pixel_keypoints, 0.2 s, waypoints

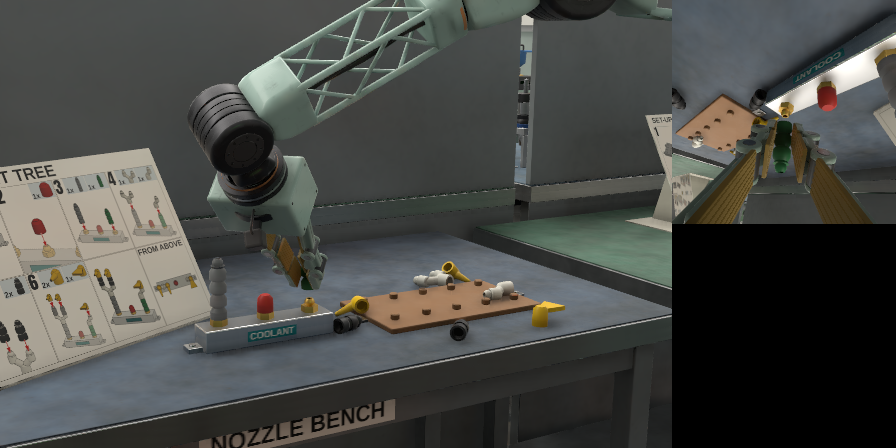R -49 72 1404, 24 56 80, -94 -7 33, 23. Base. Camera 1263, 1 -98 -21

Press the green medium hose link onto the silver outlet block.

R446523503473588505461586500 B500500500
